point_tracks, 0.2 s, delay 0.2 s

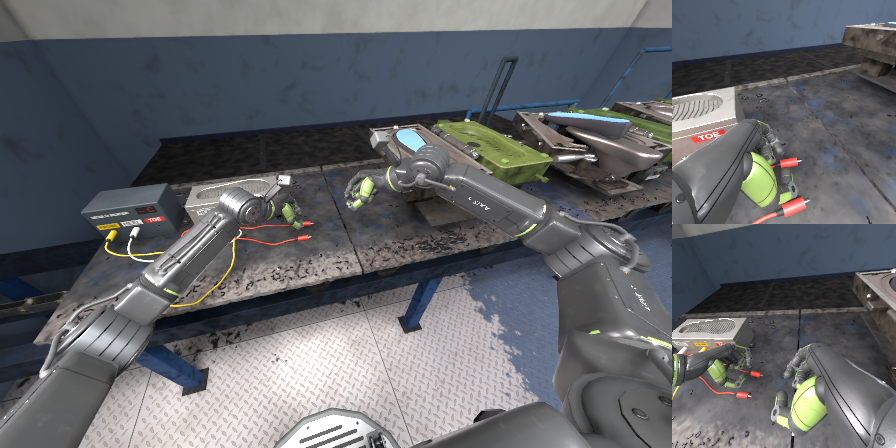R 26 -55 578, -65 64 41, -9 -60 79, 9, tips 17 30 106, 18 65 108, 6 43 74, -10 40 66, -21 40 59. L -100 -11 664, 55 53 65, 21 66 -72, 10, tips 17 -29 107, 18 -65 108, 6 -44 74, -10 -40 66, -21 -39 60. Base. Camera 473, -1 -74 -68
0: (378.9, 167.4, 0.529)
1: (345.7, 204.9, 0.567)
2: (344.2, 198.9, 0.590)
3: (0.017, 0.030, 0.106)
4: (0.018, 0.065, 0.108)
5: (0.006, 0.043, 0.074)
6: (-0.010, 0.040, 0.066)
7: (-0.021, 0.040, 0.059)
10: (271.6, 194.4, 0.587)
11: (301.8, 222.5, 0.654)
12: (300.8, 215.9, 0.675)
13: (0.017, -0.029, 0.107)
14: (0.018, -0.065, 0.108)
15: (0.006, -0.044, 0.074)
16: (-0.010, -0.040, 0.066)
17: (-0.021, -0.039, 0.060)
base: (0.000, 0.000, 0.000)

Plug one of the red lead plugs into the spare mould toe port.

0: (379.0, 167.4, 0.529)
1: (345.7, 204.9, 0.566)
2: (344.3, 198.9, 0.590)
3: (0.017, 0.029, 0.106)
10: (272.0, 196.4, 0.591)
11: (301.9, 224.1, 0.658)
12: (300.9, 217.5, 0.679)
15: (0.007, -0.044, 0.074)
17: (-0.021, -0.040, 0.059)
